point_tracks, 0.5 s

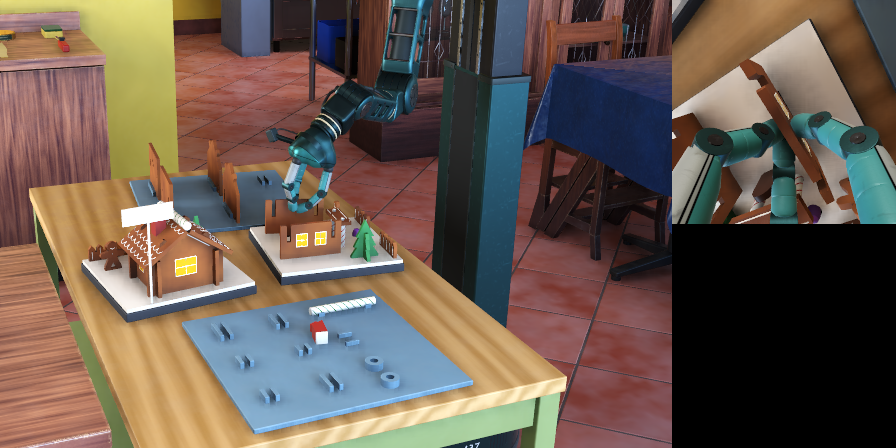R -80 -39 2016, -30 92 23, 63 1 78, 4, tips 0 -7 152, 13 8 154, -7 4 151. Base. Camera 783, 2 -93 -36
0: (313.2, 148.4, 1.988)
1: (291.7, 203.9, 2.007)
2: (299.4, 204.1, 2.025)
3: (0.000, -0.007, 0.152)
4: (0.013, 0.008, 0.154)
5: (-0.007, 0.004, 0.151)
base: (0.000, 0.000, 0.000)

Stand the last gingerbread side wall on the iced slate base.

0: (311.4, 154.3, 1.965)
1: (291.9, 209.0, 2.001)
2: (298.5, 208.1, 2.016)
3: (0.000, -0.001, 0.148)
4: (-0.002, -0.001, 0.146)
5: (0.002, -0.001, 0.146)
